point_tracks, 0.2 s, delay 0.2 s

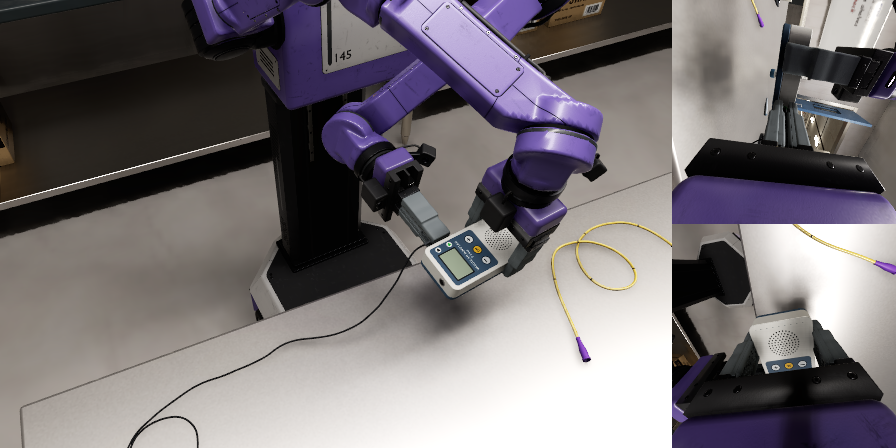R 213 27 765, -8 56 82, 52 73 -45, 70. L 133 15 766, 52 73 -45, 7 -56 -83, 7. Camera 691, -1 -68 -74
0: (525.9, 188.1, 0.666)
1: (473.0, 218.5, 0.785)
2: (516.0, 268.3, 0.745)
10: (384.4, 172.9, 0.819)
11: (436.3, 228.9, 0.755)
12: (432.1, 239.7, 0.777)

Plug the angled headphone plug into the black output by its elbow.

0: (526.6, 187.2, 0.665)
1: (475.6, 220.9, 0.782)
2: (514.2, 264.9, 0.746)
10: (380.2, 165.6, 0.826)
11: (429.5, 223.3, 0.764)
12: (426.3, 231.3, 0.781)
